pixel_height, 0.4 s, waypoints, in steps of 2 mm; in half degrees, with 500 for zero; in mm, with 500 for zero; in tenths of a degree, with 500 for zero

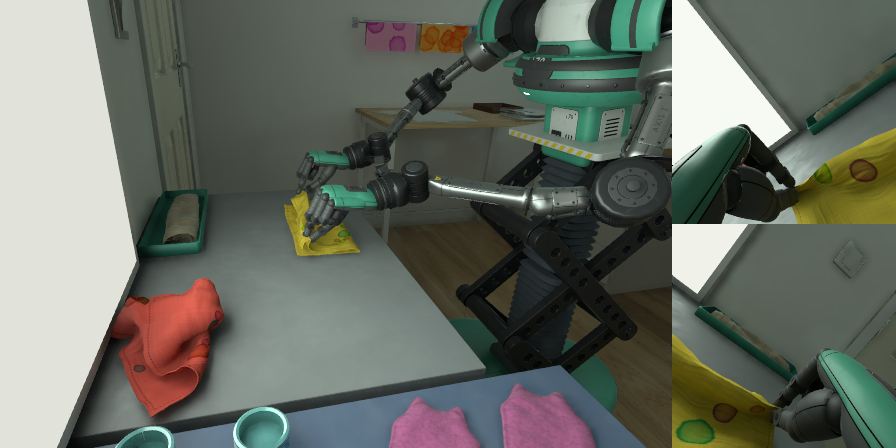R -78 318 959, -58 81 -13, -78 -59 -18, 0, tips 15 39 125, 17 51 126, 6 45 63, -10 43 56, -22 41 51. L -43 320 713, -58 81 -13, 78 59 18, 0, tips 14 -36 125, 17 -50 125, 6 -45 63, -10 -43 56, -22 -42 51. Base. Camera 1089, 1 39 92, 100 -2 0

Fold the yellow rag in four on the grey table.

R302195378503500486501t502517493i502483493m500499501r499500500l500500500 L310238378503500485501t502481493i503516494m500501501r500500500l500500500 B500500500
